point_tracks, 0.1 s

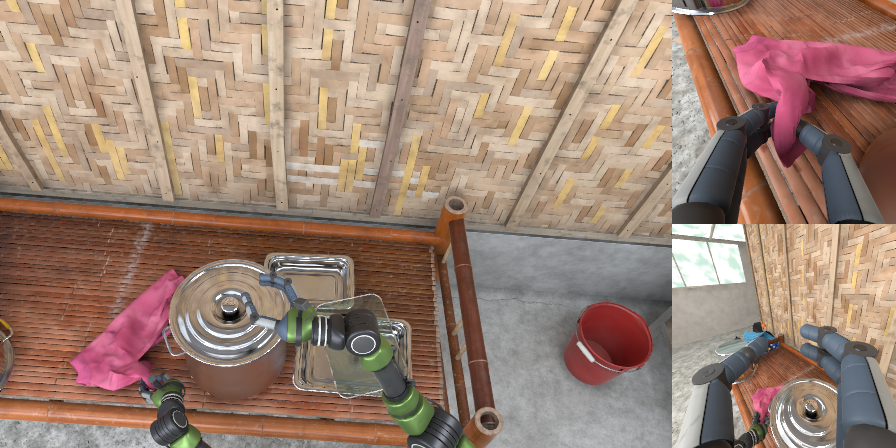R -165 138 1242, -77 -56 29, 62 -60 51, 35, tips 0 -27 146, 12 26 147, -12 26 146. L -549 465 1744, -70 -8 71, 59 -63 51, 0, tips 0 6 146, 12 -7 148, -12 -7 147. Camera 1783, 7 -59 -80
0: (299.5, 324.0, 1.207)
1: (246.7, 297.7, 1.228)
2: (264.9, 280.4, 1.256)
3: (0.000, -0.027, 0.146)
4: (0.012, 0.026, 0.147)
5: (-0.012, 0.026, 0.146)
10: (168.3, 393.4, 1.659)
11: (150.2, 379.1, 1.749)
12: (145.1, 384.3, 1.739)
13: (0.000, 0.006, 0.146)
14: (0.012, -0.007, 0.148)
15: (-0.012, -0.007, 0.147)

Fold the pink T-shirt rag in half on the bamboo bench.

0: (299.5, 323.9, 1.207)
1: (246.8, 297.6, 1.229)
2: (264.9, 280.4, 1.256)
3: (0.000, -0.026, 0.146)
4: (0.012, 0.027, 0.147)
5: (-0.012, 0.026, 0.147)
10: (168.8, 394.3, 1.658)
11: (150.5, 379.5, 1.747)
12: (145.3, 384.6, 1.737)
13: (0.000, -0.010, 0.138)
14: (0.012, 0.008, 0.142)
15: (-0.012, 0.006, 0.141)
